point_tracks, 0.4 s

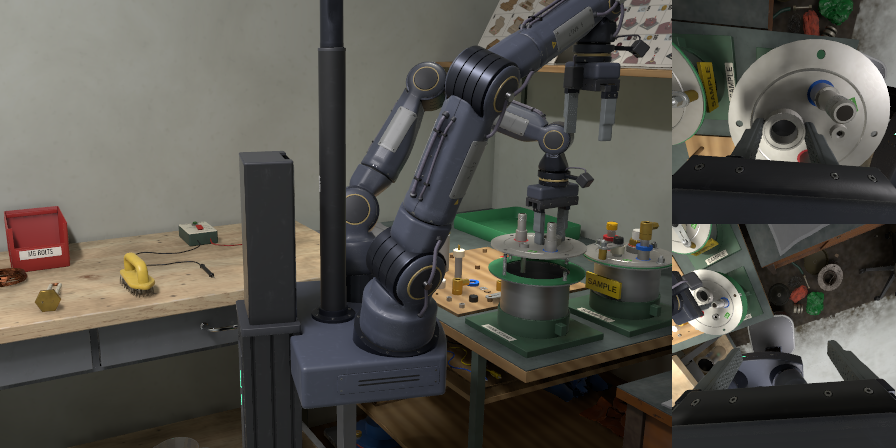R 456 -171 1312, 1 97 24, 20 24 -95, 110. L 482 30 1625, 1 97 24, -90 11 -42, 52. Base. Camera 655, -1 -97 -25
0: (591.3, 61.6, 1.282)
1: (567.9, 125.3, 1.374)
2: (605.7, 133.5, 1.250)
10: (552.3, 183.7, 1.596)
11: (536.4, 238.1, 1.609)
12: (561.1, 234.2, 1.640)
base: (0.000, 0.000, 0.000)

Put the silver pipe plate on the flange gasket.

0: (591.1, 61.5, 1.282)
1: (567.8, 125.2, 1.373)
2: (605.6, 133.5, 1.250)
10: (551.9, 187.0, 1.598)
11: (537.4, 240.9, 1.613)
12: (558.6, 237.8, 1.639)
